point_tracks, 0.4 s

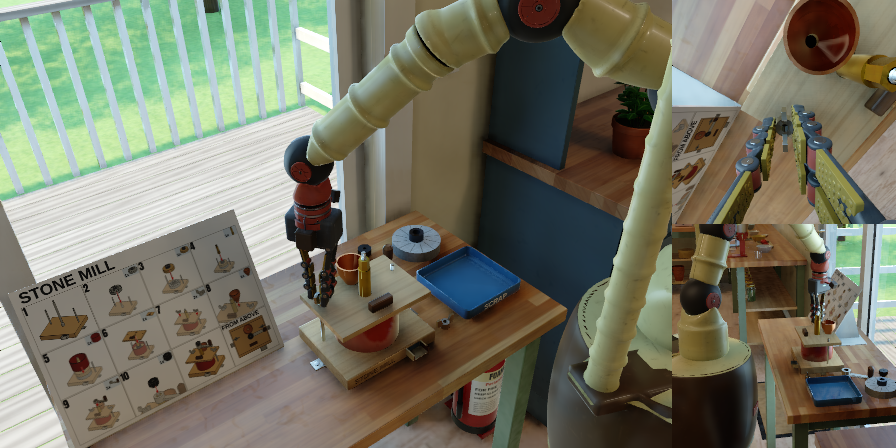R -32 126 1115, 4 83 56, 93 17 -32, 17. Camera 892, -5 -82 -56
0: (314.2, 237.9, 1.048)
1: (309.3, 287.4, 1.121)
2: (327.4, 291.4, 1.109)

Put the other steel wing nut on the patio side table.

0: (312.3, 223.7, 1.037)
1: (309.5, 274.7, 1.110)
2: (323.9, 278.4, 1.099)
